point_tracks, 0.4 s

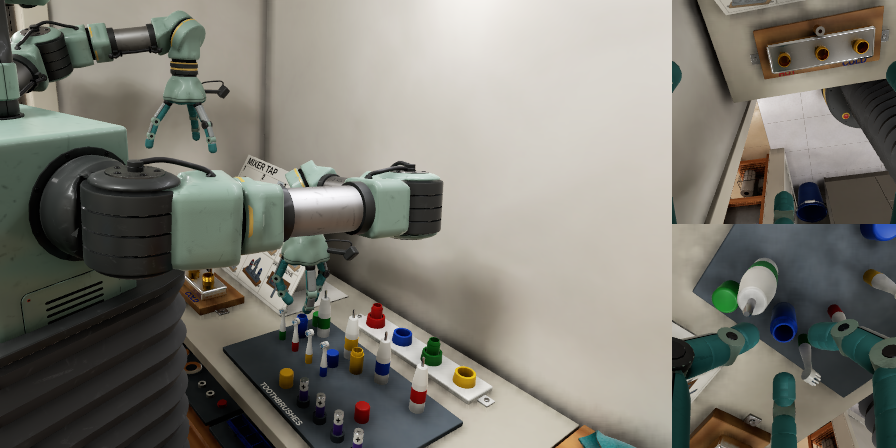R -65 152 1047, -6 94 34, -67 21 -71, 40, tips 0 -28 146, 24 14 146, -24 14 146. L -349 -192 1220, -7 94 34, 85 23 -47, 142, tips 0 82 147, 71 -41 147, -71 -41 147. Base. Camera 593, 7 -94 -34
0: (304.8, 243.4, 1.006)
1: (312.8, 294.4, 1.068)
2: (291.3, 303.9, 1.025)
3: (0.000, -0.028, 0.146)
4: (0.024, 0.014, 0.146)
5: (-0.024, 0.014, 0.146)
10: (183.8, 87.7, 1.179)
11: (211.1, 146.2, 1.181)
12: (161.2, 135.4, 1.258)
13: (0.000, 0.082, 0.147)
14: (0.071, -0.041, 0.147)
15: (-0.071, -0.041, 0.147)
base: (0.000, 0.000, 0.000)

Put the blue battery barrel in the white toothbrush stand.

0: (304.0, 248.0, 1.010)
1: (312.0, 298.3, 1.072)
2: (290.7, 308.2, 1.029)
10: (183.7, 87.6, 1.179)
11: (211.0, 146.1, 1.181)
12: (161.0, 135.3, 1.257)
